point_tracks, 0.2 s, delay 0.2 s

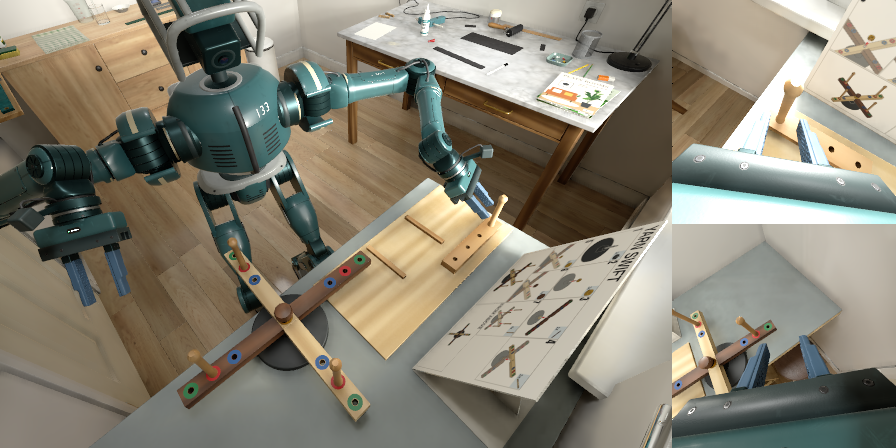R -370 110 534, 25 96 12, -95 27 -16, 43. L 378 -41 840, 69 68 25, -47 69 -55, 38. Base. Camera 716, -5 -64 -77
0: (78.8, 219.8, 0.519)
1: (125.0, 285.7, 0.539)
2: (83.8, 297.5, 0.529)
10: (456.2, 172.9, 0.809)
11: (481.9, 214.6, 0.824)
12: (487.0, 199.5, 0.855)
base: (0.000, 0.000, 0.000)

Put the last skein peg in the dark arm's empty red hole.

0: (78.8, 219.9, 0.519)
1: (125.0, 285.8, 0.539)
2: (83.8, 297.6, 0.529)
10: (458.3, 175.1, 0.813)
11: (483.9, 216.5, 0.828)
12: (488.9, 201.4, 0.859)
